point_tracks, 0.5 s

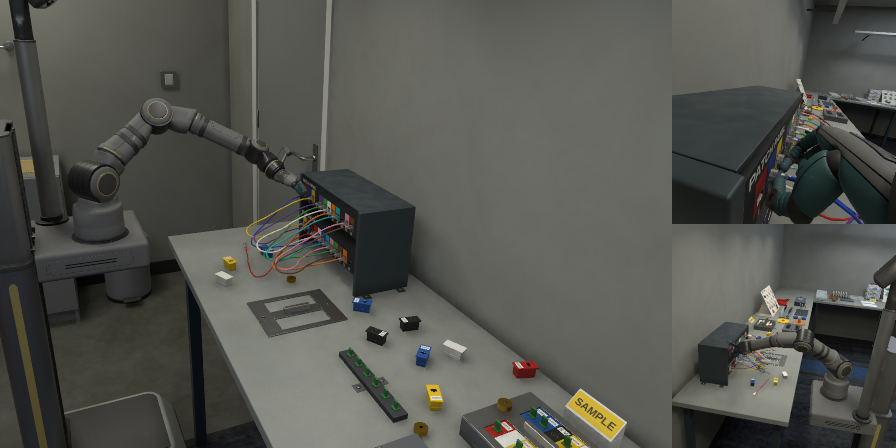R -89 -84 1639, 61 70 37, 35 19 -92, 2, tips 14 28 91, 15 47 93, 5 37 53. Base. Camera 706, 5 -93 -36
0: (281.0, 167.4, 1.594)
1: (305.1, 195.5, 1.649)
2: (307.2, 196.5, 1.629)
3: (0.014, 0.028, 0.091)
4: (0.015, 0.047, 0.093)
5: (0.005, 0.037, 0.053)
base: (0.000, 0.000, 0.000)

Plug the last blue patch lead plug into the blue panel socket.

0: (281.0, 168.1, 1.595)
1: (304.8, 196.0, 1.653)
2: (307.7, 197.4, 1.625)
3: (0.013, 0.021, 0.091)
4: (0.014, 0.056, 0.093)
5: (0.005, 0.037, 0.054)
